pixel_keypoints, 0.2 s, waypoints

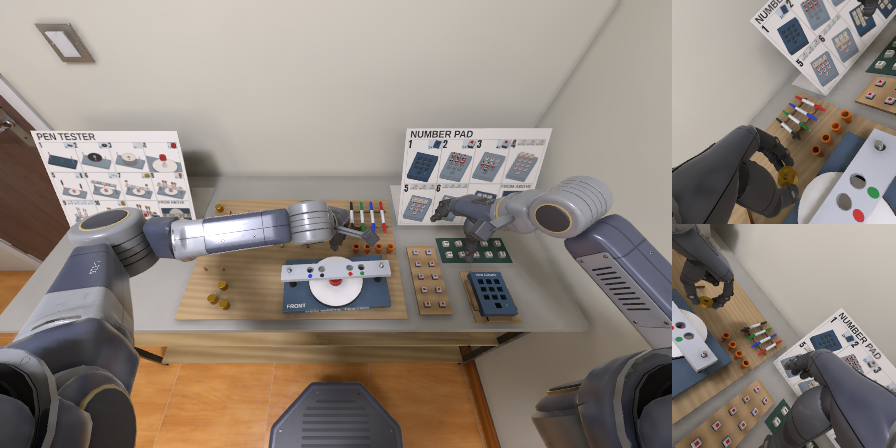R 258 27 568, 0 62 78, -37 -73 58, 96, tips 15 -12 123, 21 106 124, 4 106 125, -13 107 122, -28 104 102. L 5 43 653, 0 61 79, -29 76 -59, 22, tips 15 -28 124, 24 -63 125, 7 -66 125, -10 -42 56, -22 -42 51. Base. Head 0 52. Camera 673, 0 -62 -79

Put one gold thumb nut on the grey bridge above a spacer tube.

R637460499631548499598489499t500500500i500500500 L541490428532544444535531432t501484496i499507498m500507498r500501501l501501500 B500500500 E503502
